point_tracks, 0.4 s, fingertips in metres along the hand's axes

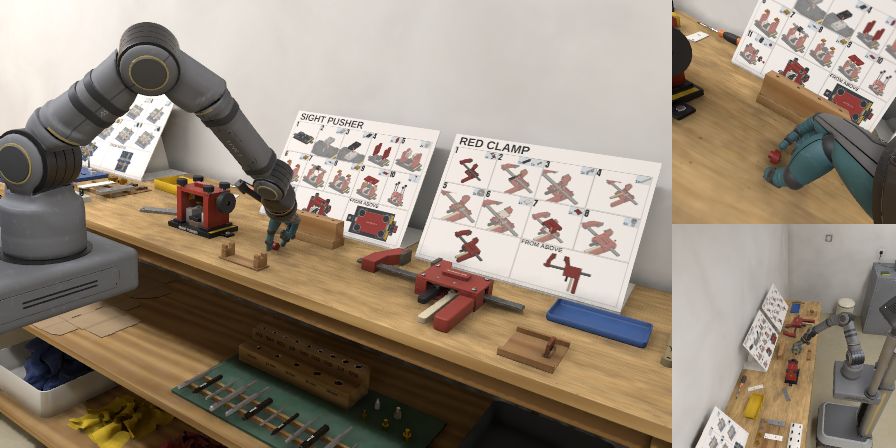R -129 44 1252, -35 82 46, 61 -18 78, 18, tips 13 18 104, 13 61 105, 5 36 62. Base. Camera 422, 7 -96 -28
0: (293.6, 197.0, 1.197)
1: (269.9, 244.9, 1.237)
2: (282.0, 241.3, 1.267)
3 thumb: (0.013, 0.018, 0.104)
4 index: (0.013, 0.061, 0.105)
5 middle: (0.005, 0.036, 0.062)
base: (0.000, 0.000, 0.000)

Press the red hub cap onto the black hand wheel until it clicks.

0: (293.9, 196.8, 1.198)
1: (271.0, 245.3, 1.237)
2: (282.1, 241.6, 1.266)
3 thumb: (0.013, 0.020, 0.104)
4 index: (0.013, 0.059, 0.105)
5 middle: (0.005, 0.036, 0.063)
